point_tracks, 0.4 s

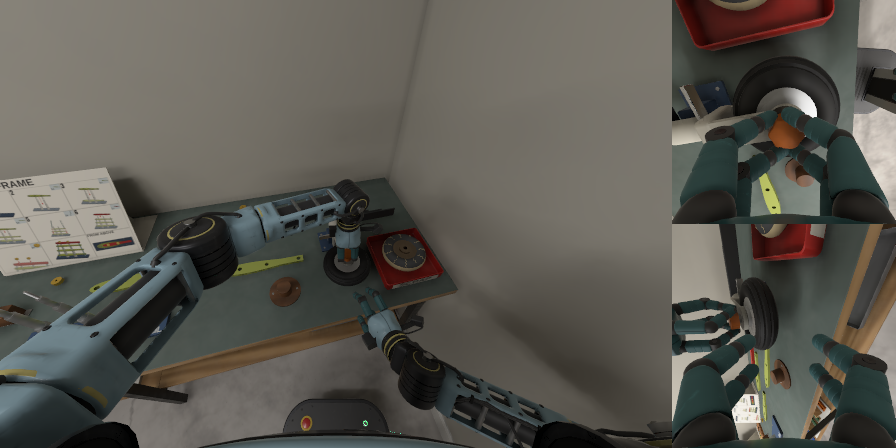R 77 216 592, -32 -23 92, 20 93 30, 58, tips 19 -37 131, 19 37 131, -19 37 131, -19 -37 131. L 30 89 671, -1 67 75, 4 75 -66, 3, tips 24 5 126, 19 -14 130, -19 -1 126, -19 9 128. Base. Head 0 48. Camera 1482, 0 -67 -75
0: (388.6, 336.1, 0.482)
1: (361.7, 292.2, 0.580)
2: (366.4, 316.5, 0.604)
3: (0.019, -0.037, 0.131)
4: (0.019, 0.037, 0.131)
5: (-0.019, 0.037, 0.131)
6: (-0.019, -0.037, 0.131)
10: (347.0, 226.6, 0.582)
11: (345.4, 256.0, 0.664)
12: (344.8, 249.7, 0.679)
13: (0.024, 0.005, 0.126)
14: (0.019, -0.014, 0.130)
15: (-0.019, -0.001, 0.126)
16: (-0.019, 0.009, 0.128)
base: (0.000, 0.000, 0.000)
head: (-0.001, 0.837)

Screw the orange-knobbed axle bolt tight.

0: (389.1, 336.6, 0.481)
1: (362.1, 292.5, 0.579)
2: (366.8, 316.9, 0.603)
10: (348.4, 226.5, 0.578)
11: (346.9, 262.2, 0.646)
12: (346.4, 244.2, 0.689)
13: (0.017, 0.032, 0.132)
14: (0.019, -0.028, 0.131)
15: (-0.019, -0.035, 0.131)
16: (-0.019, 0.029, 0.132)
